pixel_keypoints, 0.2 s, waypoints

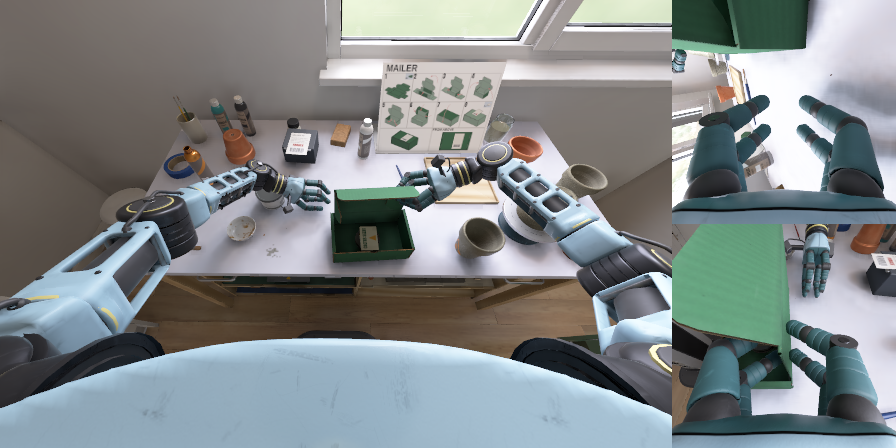R 175 -74 608, -84 31 44, -5 -86 50, 7, tips 18 -14 129, 19 9 128, -19 13 129, -19 -7 127. L -43 -79 739, 85 27 45, -53 43 74, 29, tips 19 23 131, 19 -23 131, -19 -23 131, -19 23 131. Base. Head 1 60. Camera 1395, 0 -50 -86

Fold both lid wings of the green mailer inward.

R611434496565468492563452499t500498500i500502500m500501500r500498500 L452444500482469505491456495t500500500i500500500m500500500r500500500 B500500500
